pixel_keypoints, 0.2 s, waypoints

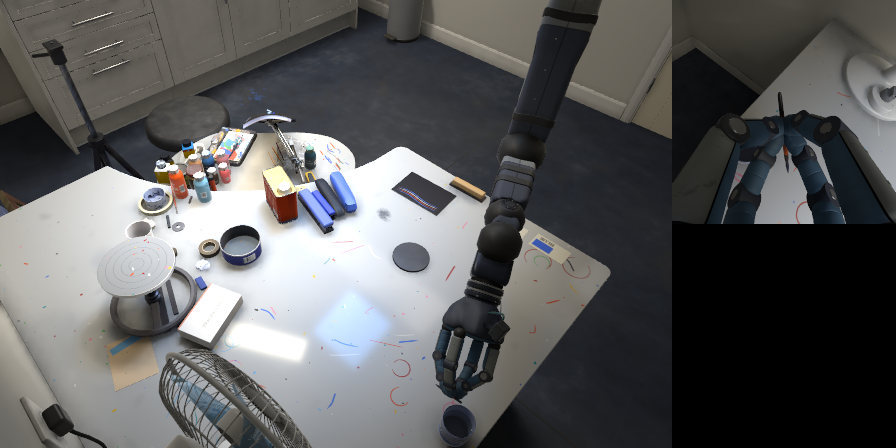R 192 268 755, -32 94 -8, -73 -20 66, 0, tips 0 -8 145, 7 -1 146, 1 8 146, -8 0 146. Base. Camera 953, 1 -67 -74

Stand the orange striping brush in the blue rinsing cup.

R647660482632774471622767475t500509495i486502491m500484491r516500491
